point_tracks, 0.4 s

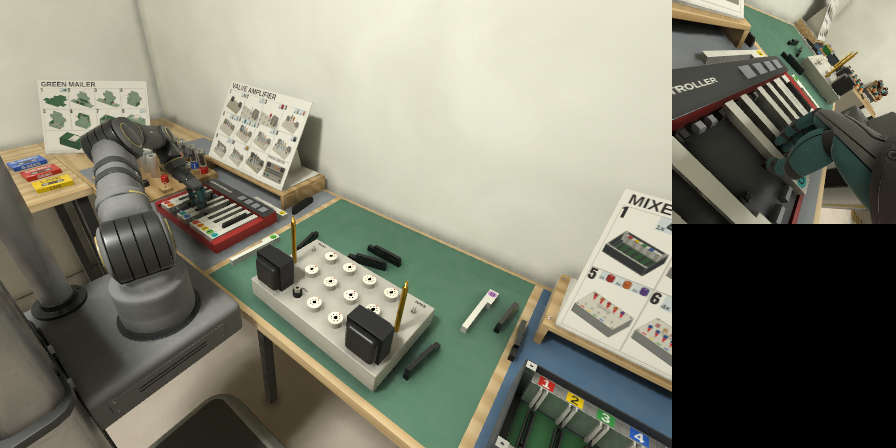R -434 -64 1063, -5 82 58, 82 36 -44, 20, tips 13 23 104, 18 56 106, 3 56 105. Base. Camera 610, 5 -83 -56
0: (189.4, 167.7, 0.994)
1: (192.8, 200.3, 1.072)
2: (201.0, 204.6, 1.054)
3: (0.013, 0.023, 0.104)
4: (0.018, 0.056, 0.106)
5: (0.003, 0.056, 0.105)
base: (0.000, 0.000, 0.000)

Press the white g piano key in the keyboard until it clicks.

0: (190.4, 162.8, 0.991)
1: (192.6, 194.8, 1.072)
2: (200.3, 199.8, 1.054)
